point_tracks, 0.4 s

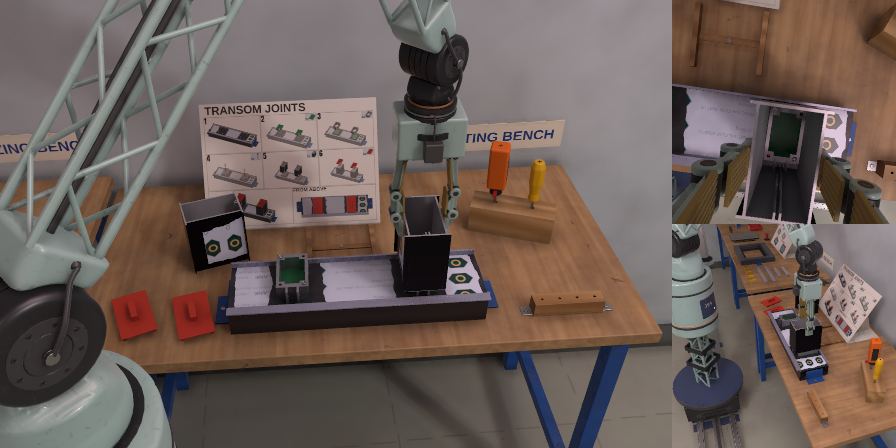R 167 -6 1278, 3 79 61, 100 -6 3, 72. Base. Camera 993, -3 -79 -61
0: (424.9, 167.5, 1.205)
1: (397.7, 221.2, 1.277)
2: (445.0, 218.5, 1.280)
base: (0.000, 0.000, 0.000)

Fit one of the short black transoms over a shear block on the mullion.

0: (424.5, 171.1, 1.210)
1: (399.9, 224.3, 1.282)
2: (442.1, 221.8, 1.285)
